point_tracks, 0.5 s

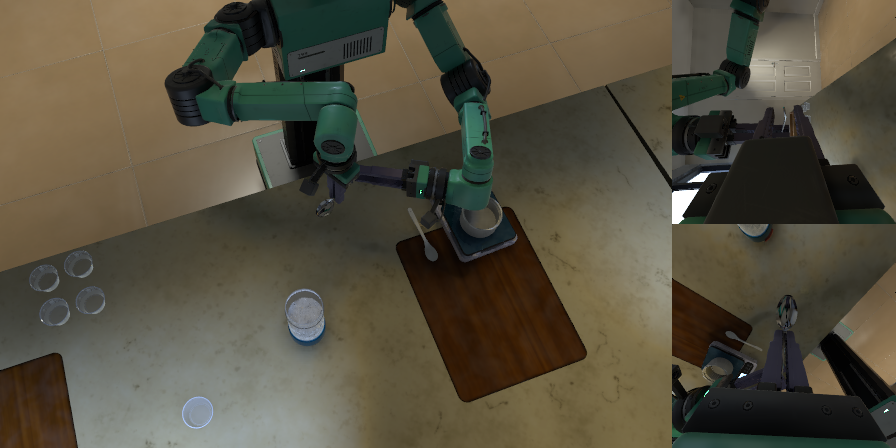R 2 -57 1271, 1 43 90, -75 -60 29, 4. L 48 -102 1289, -97 -15 16, 10 33 94, 28. Camera 1363, 0 -42 -91
0: (335.3, 163.7, 1.162)
1: (340.4, 198.0, 1.267)
2: (331.3, 190.8, 1.274)
10: (417.7, 181.0, 1.270)
11: (359.6, 177.2, 1.312)
12: (358.0, 167.6, 1.266)

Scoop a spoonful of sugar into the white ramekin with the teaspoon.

0: (335.5, 163.6, 1.162)
1: (339.7, 197.3, 1.268)
2: (332.2, 191.4, 1.274)
10: (417.0, 180.8, 1.270)
11: (358.4, 174.3, 1.298)
12: (357.7, 170.3, 1.279)
